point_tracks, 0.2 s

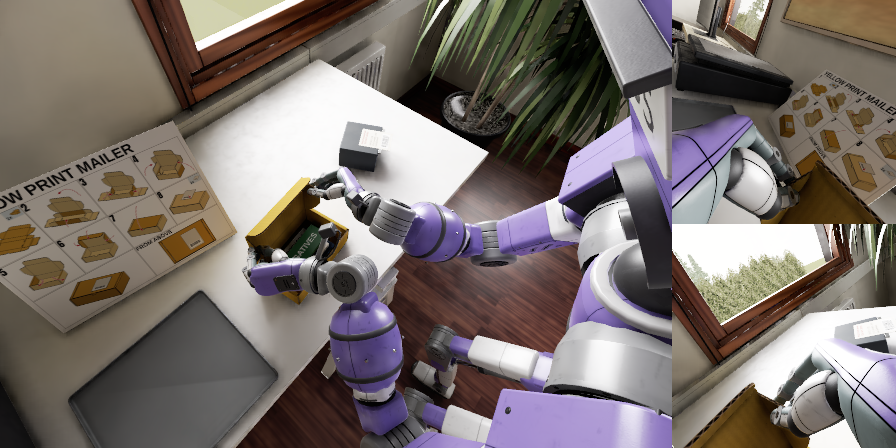R -51 -77 716, -85 12 51, 18 -85 50, 0, tips 17 43 124, 21 57 127, 4 54 125, -12 59 120. L -158 58 632, -49 -33 81, 83 -45 32, 0, tips 17 -38 124, 22 -53 126, 4 -50 124, -12 -46 121. Base. Camera 1464, 3 -52 -85
0: (359.3, 178.9, 0.654)
1: (311.4, 192.7, 0.711)
2: (313.3, 185.8, 0.721)
3: (0.017, 0.043, 0.124)
4: (0.021, 0.057, 0.127)
5: (0.004, 0.054, 0.125)
6: (-0.012, 0.059, 0.120)
10: (276.2, 280.6, 0.535)
11: (260.6, 249.6, 0.635)
12: (251.4, 254.4, 0.629)
13: (0.017, -0.038, 0.124)
14: (0.022, -0.053, 0.126)
15: (0.004, -0.050, 0.124)
16: (-0.012, -0.046, 0.121)
base: (0.000, 0.000, 0.000)

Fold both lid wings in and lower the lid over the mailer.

0: (357.5, 179.9, 0.656)
1: (310.0, 194.4, 0.712)
2: (311.8, 187.4, 0.722)
3: (0.018, 0.063, 0.115)
4: (0.020, 0.042, 0.121)
5: (0.004, 0.047, 0.122)
10: (277.2, 278.6, 0.540)
11: (262.6, 248.0, 0.641)
12: (253.3, 252.7, 0.634)
13: (0.018, -0.061, 0.114)
14: (0.019, -0.035, 0.118)
15: (0.005, -0.046, 0.122)
16: (-0.012, -0.045, 0.120)
